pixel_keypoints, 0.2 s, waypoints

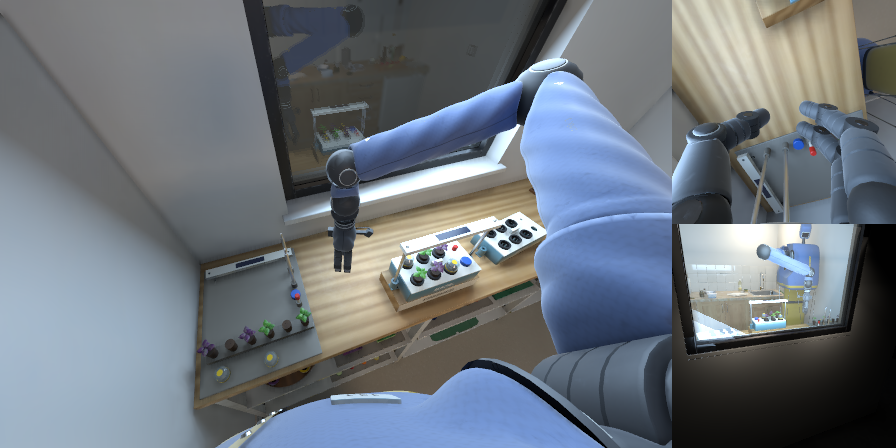R 27 119 808, 1 67 74, -10 74 -67, 37, tips 0 -30 176, 15 29 178, -15 29 178. Base. Camera 888, 0 -68 -74

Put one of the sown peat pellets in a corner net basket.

R477552434482570447478597434t500500500i500500500m500500500 B500500500
